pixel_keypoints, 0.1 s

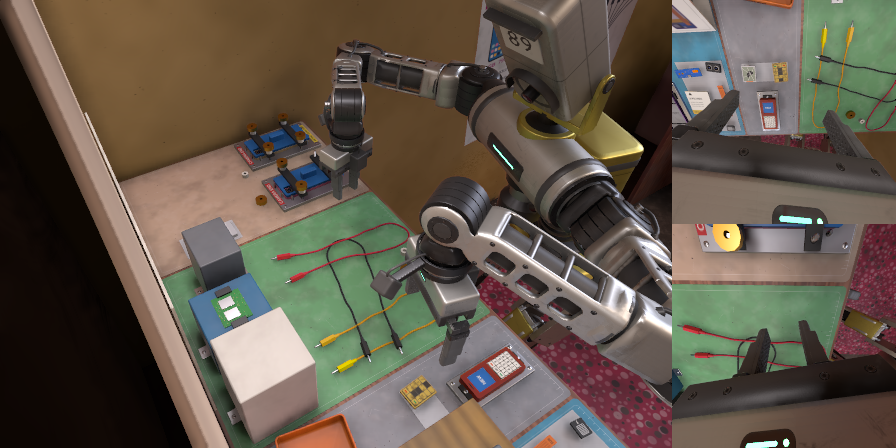R 21 -78 1065, -1 70 71, 71 -50 50, 38. L 130 133 676, 1 70 71, -27 -68 68, 110. Base. Camera 794, -1 -70 -71

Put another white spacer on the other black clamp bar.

R530395474518473474535451477 L605559501 B500500500
